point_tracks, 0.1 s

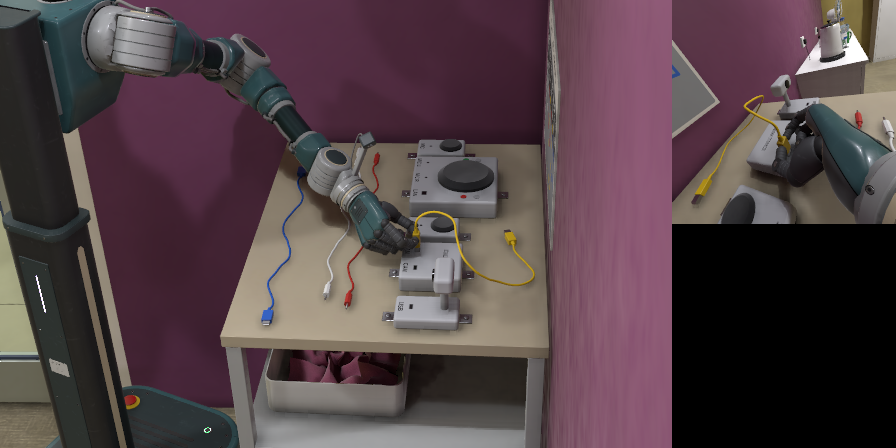R 151 32 2028, 86 49 13, -12 45 -89, 4, tips 19 33 106, 19 59 108, 7 45 63, -11 43 55, -22 42 50. Base. Camera 1981, -6 -84 -54
0: (361.4, 208.2, 2.012)
1: (418.8, 237.6, 2.038)
2: (418.1, 243.7, 2.017)
3: (0.019, 0.033, 0.106)
4: (0.019, 0.059, 0.108)
5: (0.007, 0.045, 0.063)
6: (-0.011, 0.043, 0.055)
7: (-0.022, 0.042, 0.050)
base: (0.000, 0.000, 0.000)

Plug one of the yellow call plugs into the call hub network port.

0: (361.5, 208.7, 2.013)
1: (418.8, 238.6, 2.038)
2: (418.2, 243.7, 2.020)
3: (0.020, 0.053, 0.094)
4: (0.023, 0.040, 0.096)
6: (-0.010, 0.044, 0.055)
7: (-0.021, 0.041, 0.051)
